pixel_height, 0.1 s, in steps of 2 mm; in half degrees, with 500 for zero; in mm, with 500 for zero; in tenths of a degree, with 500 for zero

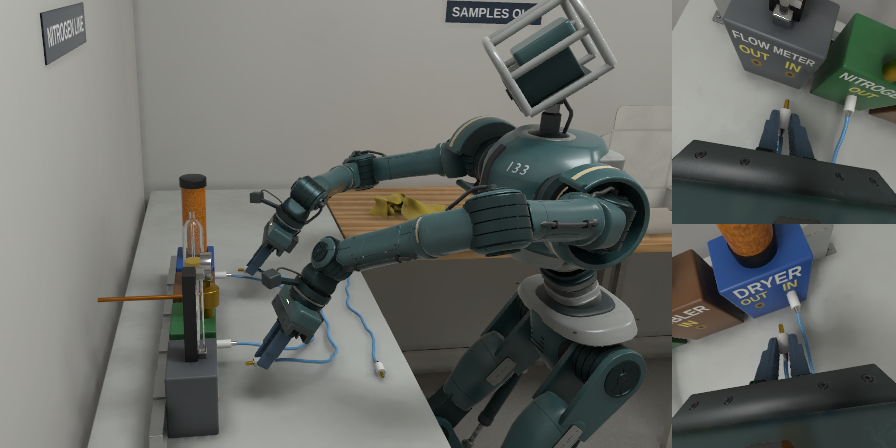R -161 609 1389, -57 82 -3, -5 0 100, 14. L -99 613 1020, -54 83 -15, -28 -1 96, 14. Base. Camera 1472, 1 34 94, 100 -4 0

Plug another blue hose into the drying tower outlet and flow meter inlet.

R241278422500487501486 L250369420500513501486 B500500500
